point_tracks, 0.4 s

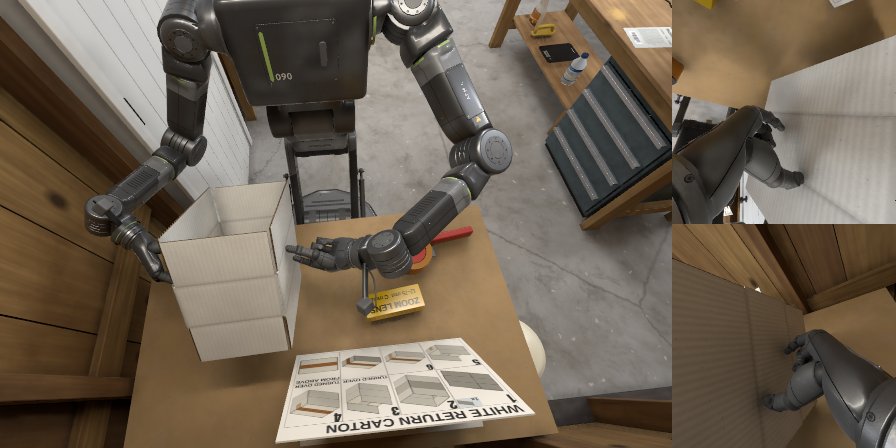R -304 85 706, 94 5 34, 7 94 -33, 50, tips 18 2 125, 16 92 125, 6 44 74, -10 40 66, -22 39 59. L -89 66 706, -98 -19 11, -4 -32 -95, 51, tips 17 -1 124, 16 -90 126, 6 -44 74, -10 -40 66, -22 -39 60. Base. Camera 874, -4 -45 -89
0: (135.1, 261.0, 0.665)
1: (198.7, 246.0, 0.717)
2: (196.5, 277.2, 0.694)
3: (0.018, 0.002, 0.125)
4: (0.016, 0.092, 0.125)
5: (0.006, 0.044, 0.074)
6: (-0.010, 0.040, 0.066)
7: (-0.022, 0.039, 0.059)
10: (347.8, 264.0, 0.693)
11: (292.0, 249.0, 0.672)
12: (297.1, 256.5, 0.739)
13: (0.017, -0.001, 0.124)
14: (0.016, -0.090, 0.126)
15: (0.006, -0.044, 0.074)
16: (-0.010, -0.040, 0.066)
17: (-0.022, -0.039, 0.060)
base: (0.000, 0.000, 0.000)

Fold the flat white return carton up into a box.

0: (153.9, 258.7, 0.699)
1: (211.9, 242.4, 0.726)
2: (211.8, 271.9, 0.722)
3: (0.018, 0.003, 0.124)
4: (0.018, 0.085, 0.127)
10: (353.4, 264.5, 0.707)
11: (298.4, 256.3, 0.686)
12: (302.2, 255.0, 0.741)
13: (0.021, -0.005, 0.125)
14: (0.017, -0.087, 0.126)
16: (-0.010, -0.041, 0.066)
17: (-0.021, -0.039, 0.060)
